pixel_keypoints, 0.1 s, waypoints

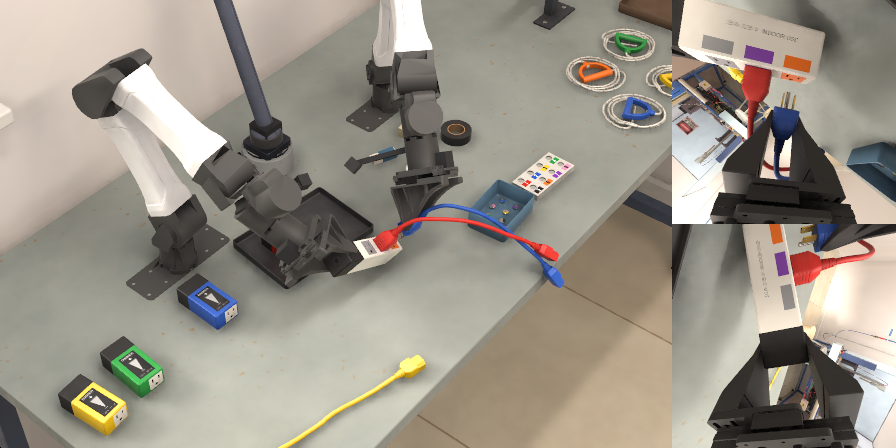R 10 54 1817, 76 57 30, 64 -59 -50, 48. L 127 -1 1884, 15 99 3, 53 -10 84, 27. Camera 1387, -2 -73 -68

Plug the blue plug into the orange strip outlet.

R449485500493562498516532501 L563396500578498499567501503
